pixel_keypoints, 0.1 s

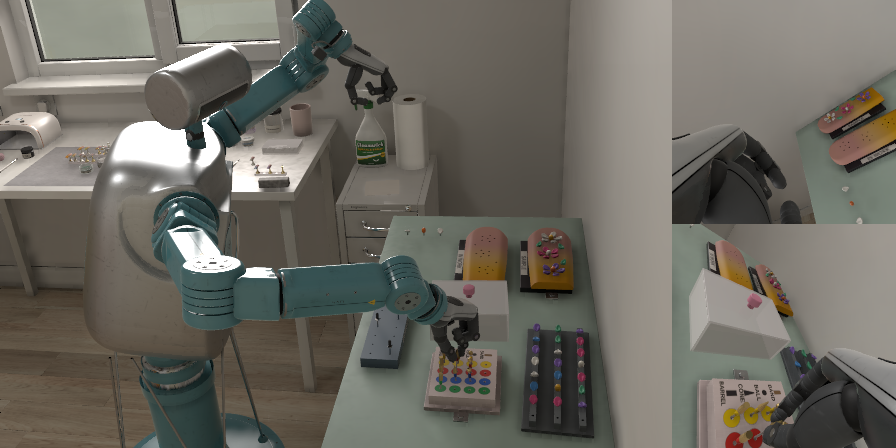R 204 217 1332, 14 87 48, 83 -37 43, 0, tips 15 38 124, 16 56 125, 7 44 69. L 78 -253 1685, 9 89 45, -99 12 -4, 7, tips 18 -31 106, 18 -63 108, 7 -43 74. Base. Camera 879, -9 -89 -45

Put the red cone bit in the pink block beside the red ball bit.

R614604501t500505499i500496499m500500500 Lt500500500i501500500m500500500 B500500500
